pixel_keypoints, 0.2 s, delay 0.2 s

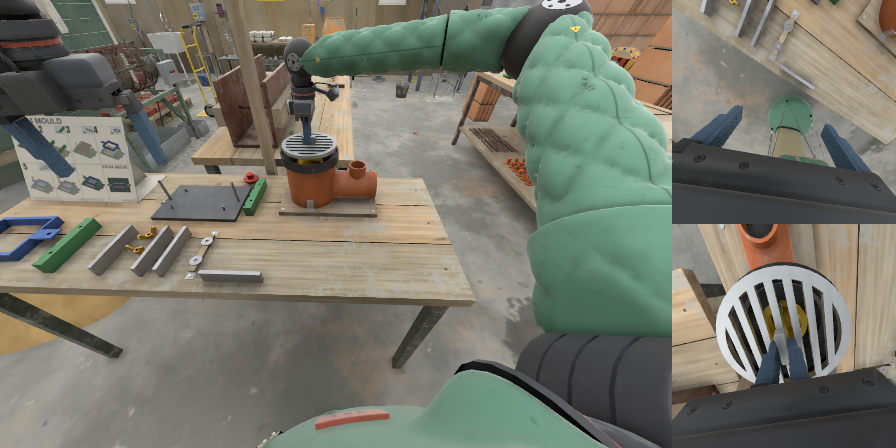R -91 -276 724, 0 71 70, -3 70 -71, 13. L -325 -92 324, 0 72 70, 96 -20 21, 110. Camera 550, 0 -71 -70

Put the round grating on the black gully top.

R468319517472376509471381521 L199252499326395500222414500
